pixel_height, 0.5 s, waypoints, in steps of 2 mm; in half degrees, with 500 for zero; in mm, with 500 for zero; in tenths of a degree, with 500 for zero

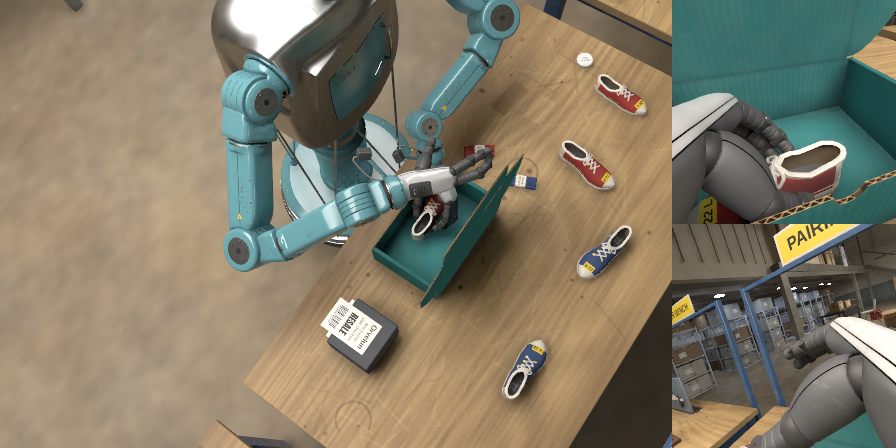R 87 1222 548, 53 35 77, 84 -34 -42, 96, tips 15 -12 123, 21 106 124, 4 106 125. L 30 1563 525, -38 76 -52, -80 0 59, 41, tips 16 -18 124, 21 -74 125, 4 -74 125. Base. Camera 2398, -11 94 31, 99 12 0

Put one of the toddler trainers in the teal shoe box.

R457147588 L429204454501496500501t499500501i500500500m500500500 B500500500
